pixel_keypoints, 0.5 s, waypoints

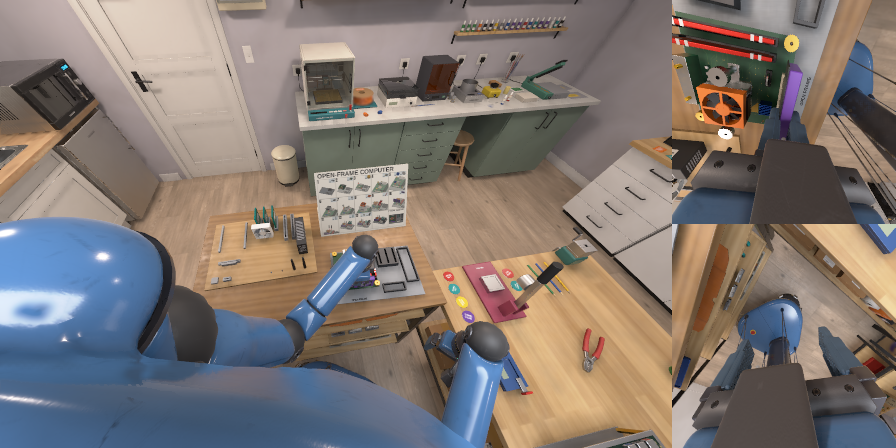R 317 384 649, 0 62 79, 82 45 -36, 94. L 77 206 826, -4 62 78, 11 78 -61, 15. Base. Head 20 52. Camera 1734, 0 -62 -79

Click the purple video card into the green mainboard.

R626685501589677501628716501 L525559503520585509520578497 B500500500 E499500
